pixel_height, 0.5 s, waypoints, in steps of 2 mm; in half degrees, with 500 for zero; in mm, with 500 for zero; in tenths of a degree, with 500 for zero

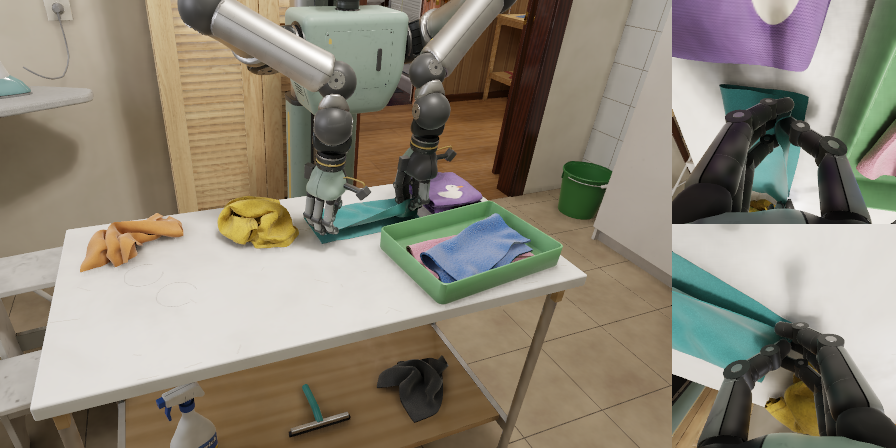R -5 538 896, -4 100 8, -52 5 -86, 0, tips 0 -1 142, 23 -1 143, 0 13 148, -23 0 143. L 193 534 994, -5 99 10, 41 11 -91, 0, tips 0 4 143, 23 1 144, 0 -12 148, -23 0 144. Base. Camera 1374, 2 51 86, 100 -3 0

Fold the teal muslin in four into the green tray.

R325228415499500499500t500506497m500488495r500500500 L410206417497500498500t500492496i500500500m500512496r500501500 B500500500
